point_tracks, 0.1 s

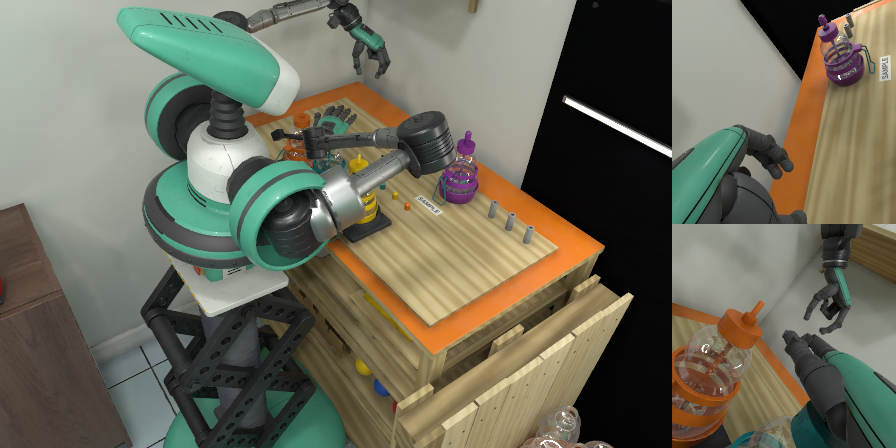R -17 -214 1504, 11 36 93, 24 -92 33, 30, tips 55 104 75, 27 143 97, 4 153 102, -17 145 98, -40 123 86. L 96 -444 1638, -2 75 66, -96 -18 19, 40, tips 15 -19 124, 23 -74 125, 6 -74 125, -10 -40 66, -21 -39 59. Base. Camera 1848, 2 -75 -66
0: (322.7, 119.3, 1.393)
1: (326.3, 151.2, 1.496)
2: (330.7, 135.0, 1.512)
3: (0.055, 0.104, 0.075)
4: (0.027, 0.143, 0.097)
5: (0.004, 0.153, 0.102)
6: (-0.017, 0.145, 0.098)
7: (-0.040, 0.123, 0.086)
10: (370.2, 30.7, 1.559)
11: (357.9, 69.5, 1.644)
12: (377.9, 72.2, 1.633)
13: (0.015, -0.019, 0.124)
14: (0.023, -0.074, 0.125)
15: (0.006, -0.074, 0.125)
16: (-0.010, -0.040, 0.066)
17: (-0.021, -0.039, 0.059)
base: (0.000, 0.000, 0.000)

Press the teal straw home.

0: (322.4, 110.5, 1.378)
1: (325.7, 142.6, 1.483)
2: (329.8, 126.1, 1.499)
3: (0.056, 0.104, 0.075)
6: (-0.018, 0.145, 0.097)
10: (370.4, 30.7, 1.560)
11: (358.1, 69.4, 1.645)
12: (378.1, 72.2, 1.633)
13: (0.015, -0.020, 0.124)
14: (0.023, -0.075, 0.125)
16: (-0.011, -0.040, 0.066)
17: (-0.021, -0.040, 0.060)
